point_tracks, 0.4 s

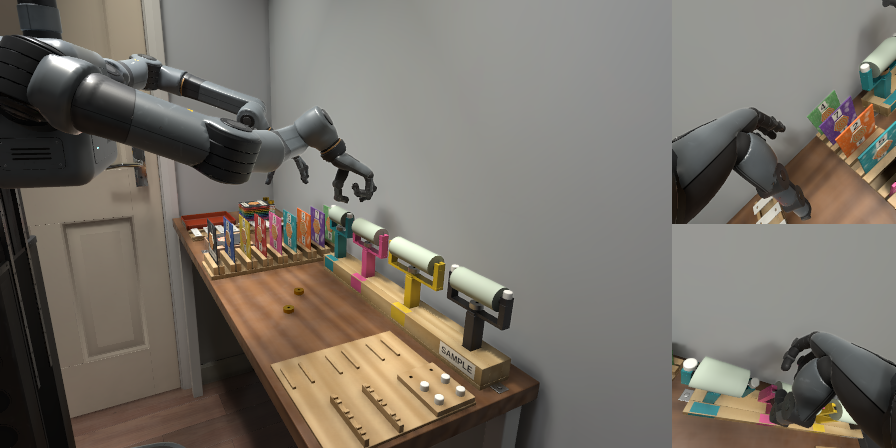R 48 -53 1100, -2 96 29, 98 -4 18, 16, tips 18 23 108, 26 67 109, 6 44 75, -13 41 66. L -156 -140 1374, -2 96 29, -95 7 -30, 96, tips 17 13 122, 29 -106 123, 6 -107 125, -18 -107 121. Base. Camera 476, 2 -96 -29
0: (355.4, 154.6, 1.065)
1: (347.0, 202.2, 1.096)
2: (360.8, 201.8, 1.103)
3: (0.018, 0.023, 0.108)
4: (0.026, 0.067, 0.109)
5: (0.006, 0.044, 0.075)
6: (-0.013, 0.041, 0.066)
10: (285.3, 140.8, 1.340)
11: (267.7, 179.8, 1.357)
12: (303.7, 178.3, 1.391)
13: (0.017, 0.013, 0.122)
14: (0.029, -0.106, 0.123)
15: (0.006, -0.107, 0.125)
16: (-0.018, -0.107, 0.121)
base: (0.000, 0.000, 0.000)

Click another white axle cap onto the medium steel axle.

0: (369.2, 135.5, 0.973)
1: (359.7, 187.8, 1.007)
2: (374.1, 187.8, 1.010)
3: (0.017, 0.025, 0.108)
6: (-0.014, 0.040, 0.066)
10: (285.7, 141.0, 1.339)
11: (268.1, 180.0, 1.356)
12: (304.1, 178.5, 1.391)
base: (0.000, 0.000, -0.001)
